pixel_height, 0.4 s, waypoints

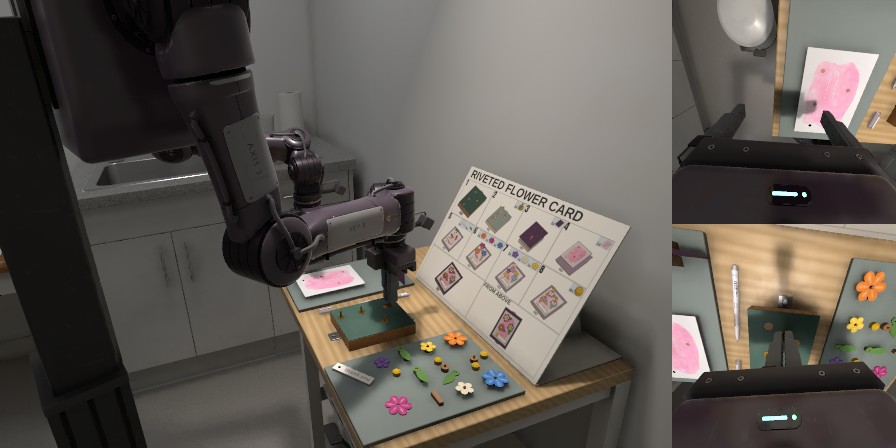R 83 500 830, 0 100 0, 50 -1 -86, 3. L -90 496 1069, 0 100 0, 33 0 -94, 110. Base. Camera 567, -2 37 93, 100 6 0

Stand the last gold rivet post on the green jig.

R386292057501501500501 L311248071 B500500500
